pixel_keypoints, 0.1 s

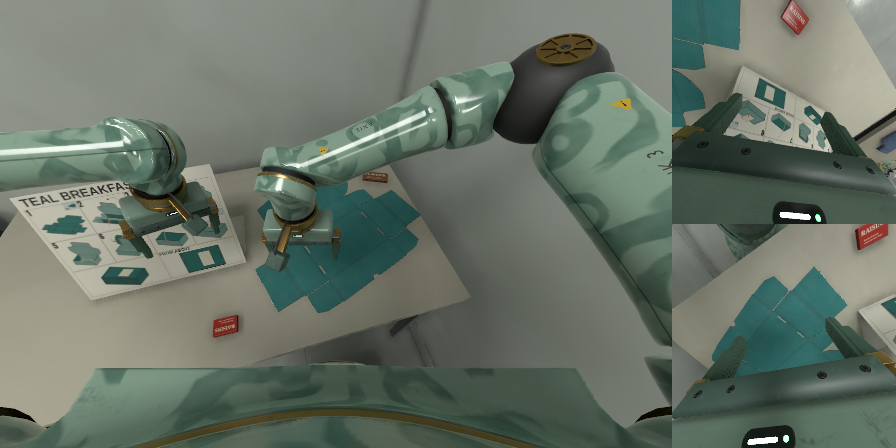R -63 62 467, 0 58 81, -100 0 0, 110. L -307 29 451, -27 59 76, -76 36 -55, 110. Base. Head 0 54. Camera 636, 0 -58 -81

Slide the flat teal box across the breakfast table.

R462491498501542499439543499 L330459498309540498381502498 B513533482
